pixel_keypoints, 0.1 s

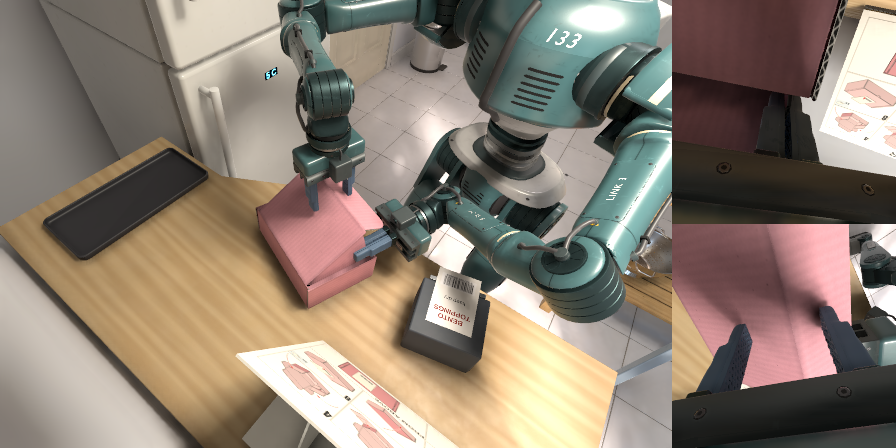R -9 -52 683, 1 61 79, 85 -42 31, 61. L 40 50 670, -86 42 -30, 52 67 -53, 2. Base. Camera 647, 6 -63 -78

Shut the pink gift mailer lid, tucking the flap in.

R492381500476470501511444499 L574499499527552495516532504 B500500500
